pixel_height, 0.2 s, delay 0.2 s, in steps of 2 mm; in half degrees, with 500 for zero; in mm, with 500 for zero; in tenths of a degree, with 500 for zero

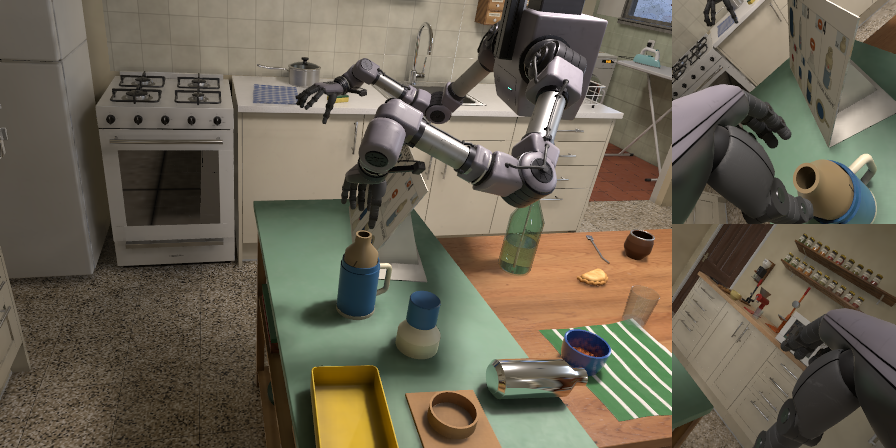R -32 502 1769, -42 82 -39, -59 -57 -56, 96, tips 15 -13 123, 26 104 125, 5 106 125, -16 107 122, -40 103 103. L 113 502 1022, 1 100 1, 12 1 -99, 64, tips 14 -7 125, 24 -86 126, 5 -86 125, -14 -86 122, -36 -86 110. Base. Camera 1582, 4 46 89, 100 -8 0

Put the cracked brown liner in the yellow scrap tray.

R314112540500500500500t500500500i500502500r500499500l500500500 L366216534499489501501t500500500i500500500m500500500r500500500l500500500 B500500500
